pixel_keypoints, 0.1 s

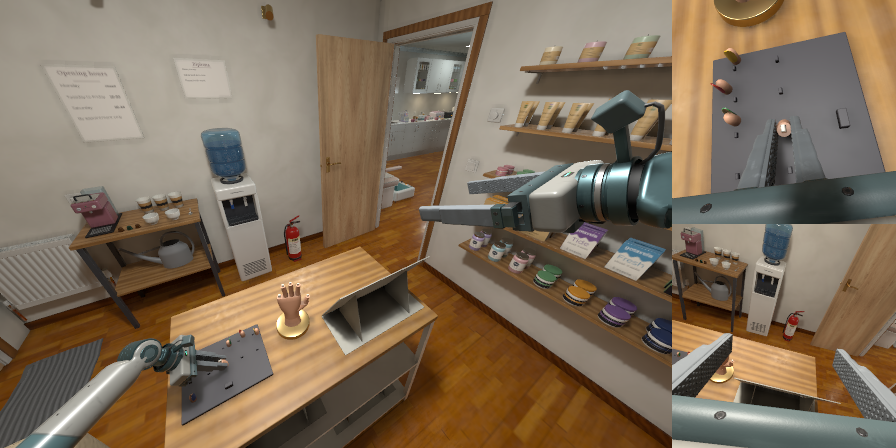R 211 -44 404, -46 -5 89, 83 -38 40, 128. L -391 475 767, 44 53 73, 51 52 -69, 17. Base. Camera 840, 0 -86 -52

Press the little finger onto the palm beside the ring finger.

R698456500588484500639443500 L355688490387698498387690483 B500500500
